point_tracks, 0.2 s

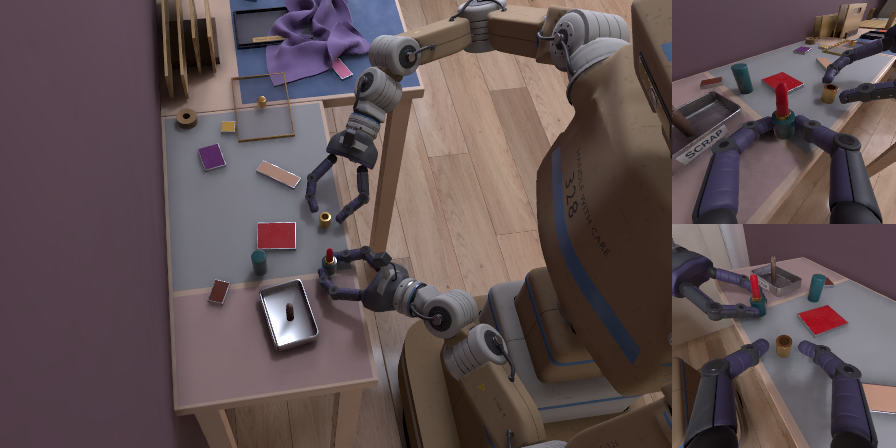R -14 -25 1283, -38 92 -5, -91 -37 20, 34, tips 0 -26 146, 0 25 147. L -7 72 1234, -78 -28 55, 57 -69 45, 20, tips 0 18 145, 0 -19 146. Base. Camera 1103, 3 -53 -85
0: (352.9, 147.7, 1.289)
1: (341.0, 214.5, 1.277)
2: (313.7, 203.5, 1.288)
3: (0.000, -0.026, 0.146)
4: (0.000, 0.025, 0.147)
10: (388.0, 287.7, 1.167)
11: (337.3, 256.2, 1.243)
12: (324.1, 273.0, 1.225)
13: (0.000, 0.018, 0.145)
14: (0.000, -0.019, 0.146)
base: (0.000, 0.000, 0.000)

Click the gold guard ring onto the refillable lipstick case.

0: (350.4, 153.5, 1.290)
1: (338.5, 220.3, 1.279)
2: (311.3, 209.3, 1.289)
10: (388.0, 287.6, 1.168)
11: (335.0, 259.1, 1.240)
12: (326.5, 269.9, 1.229)
13: (0.000, 0.009, 0.141)
14: (0.000, -0.003, 0.140)
